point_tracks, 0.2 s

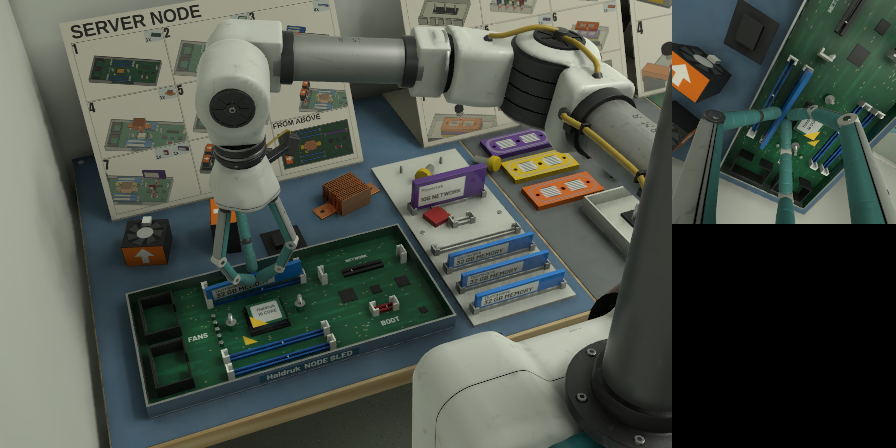R -109 65 961, 0 71 70, 34 66 -67, 8, tips 0 -11 198, 7 7 198, -7 7 198. Camera 1575, -2 -75 -66
0: (245.8, 206.1, 0.877)
1: (250.7, 264.4, 0.971)
2: (256.1, 279.0, 0.952)
3: (0.000, -0.011, 0.198)
4: (0.007, 0.007, 0.198)
5: (-0.007, 0.007, 0.198)

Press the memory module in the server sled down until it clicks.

0: (244.3, 199.2, 0.870)
1: (248.3, 255.2, 0.968)
2: (256.2, 276.6, 0.941)
3: (0.000, -0.020, 0.199)
4: (0.017, 0.011, 0.199)
5: (-0.017, 0.012, 0.199)
